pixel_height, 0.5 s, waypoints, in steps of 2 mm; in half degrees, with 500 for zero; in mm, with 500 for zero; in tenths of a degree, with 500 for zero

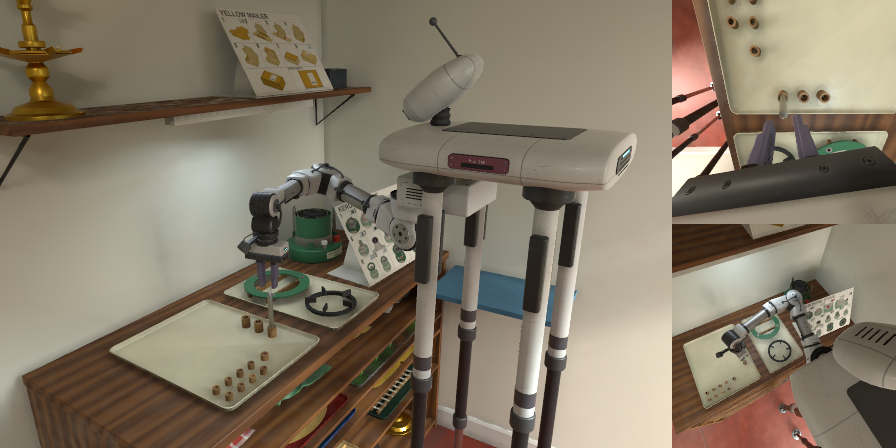R -195 584 1268, -1 100 1, -94 -1 35, 26. Base. Camera 1613, -1 31 95, 100 2 0

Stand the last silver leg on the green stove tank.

R269294495499500499500 B500500500
